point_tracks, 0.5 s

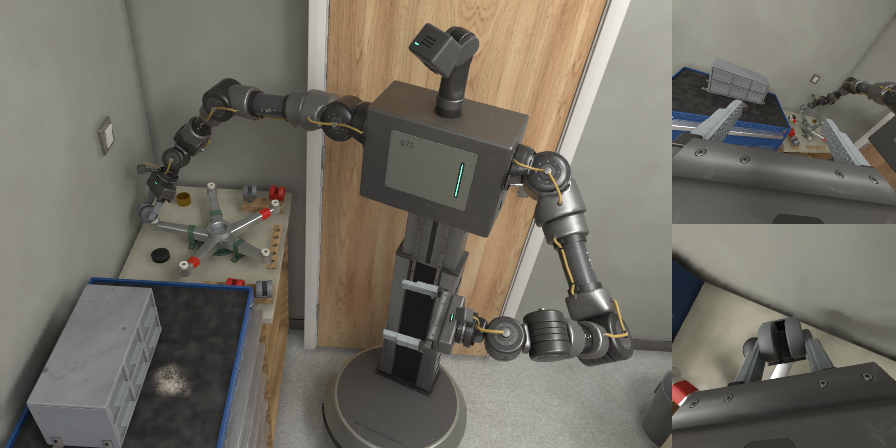R -614 -41 1911, -51 81 27, -55 -56 62, 48. L 126 171 1167, -92 -23 31, 37 -75 55, 110. Base. Camera 1360, 4 -76 -64
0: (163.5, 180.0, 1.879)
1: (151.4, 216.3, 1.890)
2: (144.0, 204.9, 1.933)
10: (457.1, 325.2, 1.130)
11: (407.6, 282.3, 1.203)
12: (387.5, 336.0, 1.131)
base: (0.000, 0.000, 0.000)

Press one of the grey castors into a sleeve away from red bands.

0: (164.4, 185.5, 1.891)
1: (152.1, 220.7, 1.907)
2: (145.8, 211.0, 1.943)
10: (455.9, 325.1, 1.130)
11: (406.5, 282.2, 1.204)
12: (386.3, 336.0, 1.132)
